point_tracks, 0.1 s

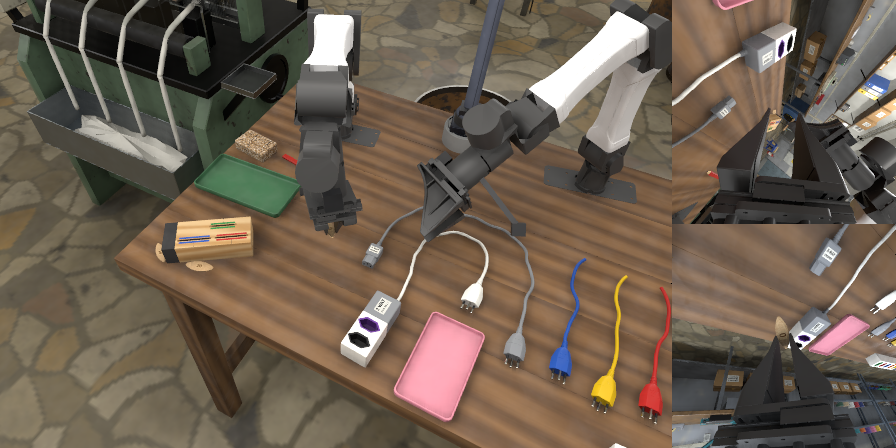R -9 5 858, 10 84 53, 98 -18 9, 14. L 158 15 844, -77 64 9, -33 -27 -90, 34. Camera 1647, 0 -66 -75
0: (321.3, 163.1, 0.794)
1: (319.8, 227.9, 0.856)
2: (339.2, 224.3, 0.860)
10: (484.5, 186.2, 0.833)
11: (425.6, 227.7, 0.820)
12: (430.8, 235.8, 0.868)

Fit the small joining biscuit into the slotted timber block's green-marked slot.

0: (318.9, 137.4, 0.793)
1: (323.4, 205.4, 0.851)
2: (342.6, 202.0, 0.848)
10: (470.7, 177.4, 0.853)
11: (408.2, 209.8, 0.841)
12: (415.4, 223.0, 0.883)
